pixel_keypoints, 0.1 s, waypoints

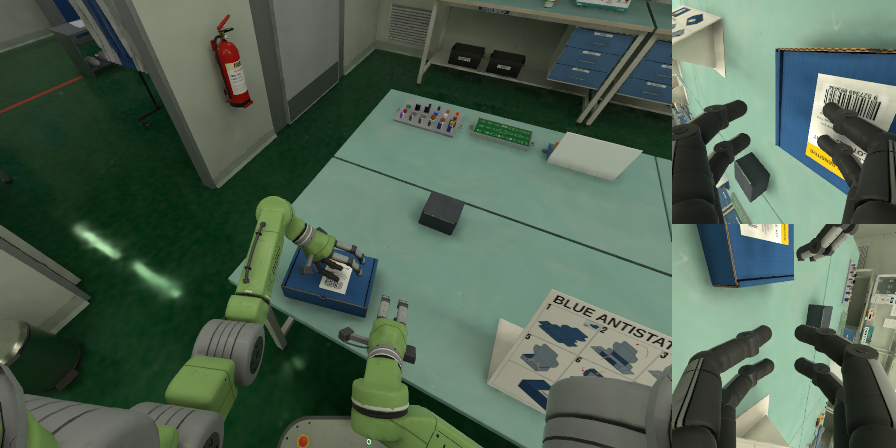R 122 199 652, 24 -24 94, 17 -94 -29, 21, tips 19 -19 147, 18 18 146, -18 18 147, -18 -18 146. L 32 124 791, 69 58 43, -67 30 68, 71, tips 18 44 147, 18 -43 147, -18 -42 147, -18 43 147. Base. Head 0 52. Camera 1657, 0 -62 -79

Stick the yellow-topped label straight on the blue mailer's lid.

R549684500551640498555621500t500500500i500500500m500500500r500499500 L478539488501580484522571490t500499500i500500500m500500500r500500500 B500499500 E501500
